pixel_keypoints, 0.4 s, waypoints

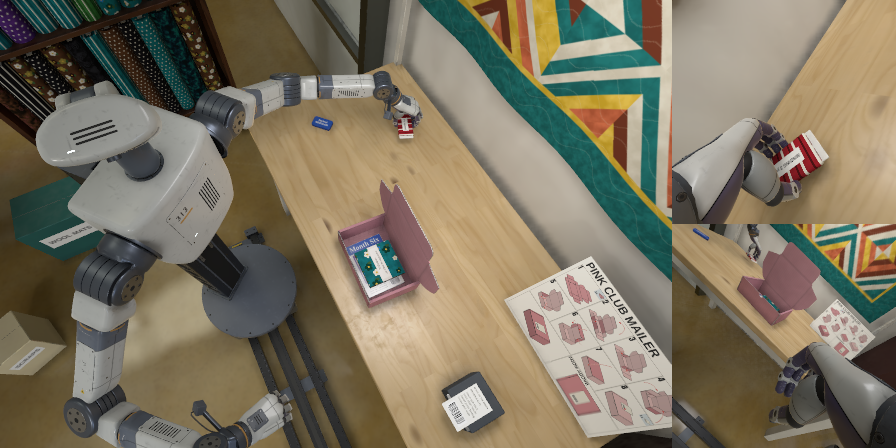R -155 459 964, 16 29 94, 76 -64 7, 16, tips 9 10 125, 20 40 114, 5 42 112, -11 44 112, -28 57 109. L 264 -381 1430, 3 35 94, -100 1 3, 51, tips 15 -13 124, 21 -79 125, 4 -78 125, -13 -78 121, -28 -75 109. Base. Camera 2021, -2 -40 -92

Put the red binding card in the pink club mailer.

R423777500434770500443759500t500500500i500500500m500500500r500500500l500500500 L544354461535379467548387460t501478496i500513498m500508498r500504499l500500500 B500500500
